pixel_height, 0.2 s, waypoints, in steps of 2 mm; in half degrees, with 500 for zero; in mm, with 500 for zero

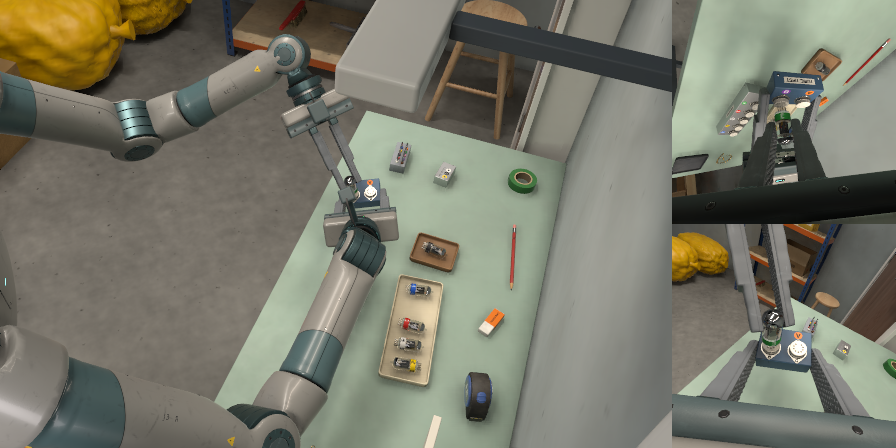R 93 978 911, 8 43 90, 98 -19 1, 69. L 62 928 911, 46 67 -59, 88 -27 38, 20. Camera 1942, 3 76 65, 100 -4 0

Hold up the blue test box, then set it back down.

R362197483501500501490 L348180505501499499480
